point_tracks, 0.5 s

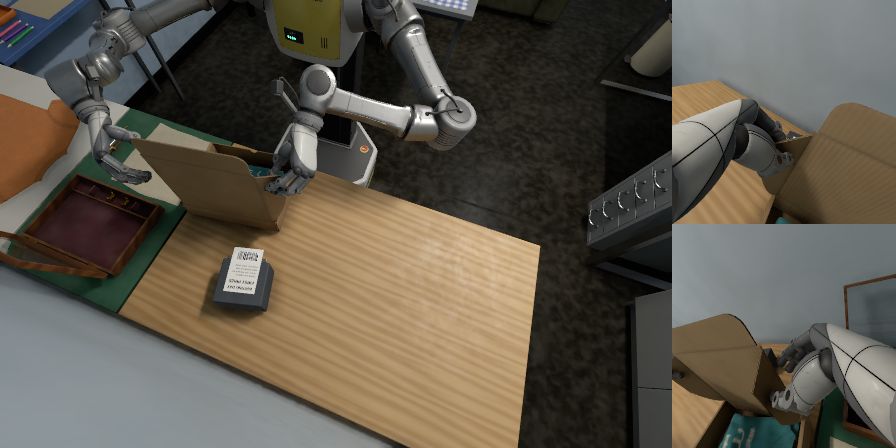R -435 -138 712, 79 41 46, -21 88 -42, 38, tips 14 23 134, 25 78 135, 6 77 135, -11 79 132. L -145 -87 683, -70 57 43, -43 -82 39, 0, tips 17 -43 134, 25 -56 135, 6 -57 136, -12 -59 131. Base. Camera 812, 1 -43 -90
0: (89.1, 136.2, 0.657)
1: (154.5, 154.0, 0.724)
2: (142.9, 173.9, 0.700)
3: (0.014, 0.023, 0.134)
4: (0.025, 0.078, 0.135)
5: (0.006, 0.077, 0.135)
6: (-0.011, 0.079, 0.132)
10: (305.8, 148.3, 0.632)
11: (269.0, 180.9, 0.687)
12: (272.1, 187.8, 0.680)
13: (0.017, -0.043, 0.134)
14: (0.025, -0.056, 0.135)
15: (0.006, -0.057, 0.136)
16: (-0.012, -0.059, 0.131)
base: (0.000, 0.000, 0.000)

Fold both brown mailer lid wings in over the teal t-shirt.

0: (91.9, 136.9, 0.658)
1: (156.7, 155.0, 0.724)
2: (145.4, 174.4, 0.700)
3: (0.014, 0.024, 0.135)
4: (0.025, 0.077, 0.135)
5: (0.006, 0.076, 0.135)
6: (-0.011, 0.077, 0.132)
10: (305.7, 148.1, 0.631)
11: (268.9, 180.8, 0.687)
12: (271.9, 187.6, 0.679)
13: (0.018, -0.064, 0.126)
14: (0.023, -0.045, 0.131)
15: (0.006, -0.050, 0.132)
16: (-0.012, -0.057, 0.130)
